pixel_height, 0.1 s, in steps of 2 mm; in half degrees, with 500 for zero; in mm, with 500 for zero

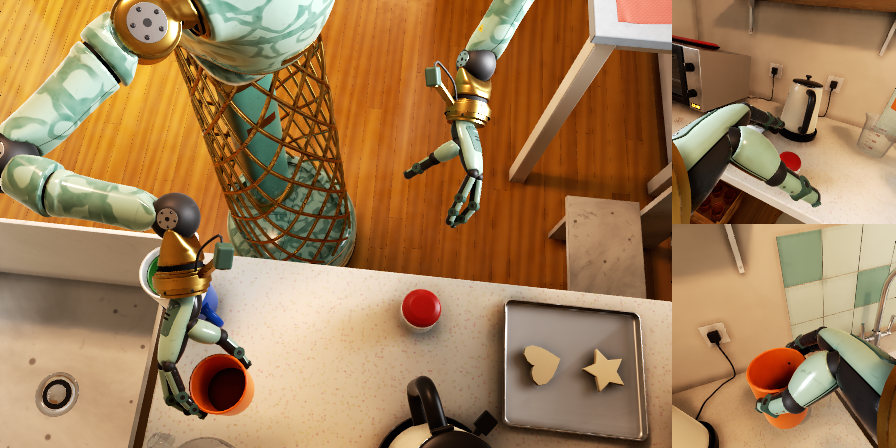R -135 729 80, 61 57 -56, -66 -2 -75, 58, tips 13 5 105, 17 76 106, 3 75 105. L 137 810 354, -65 52 -55, -58 12 80, 81, tips 13 10 103, 18 -87 105, 4 -89 106. Camera 1880, 0 93 36, 100 0 0

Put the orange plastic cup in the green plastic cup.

R209372579500482500485t501526496i499480499m500491499 L431195535500500500500t500501500i500499500m500500500
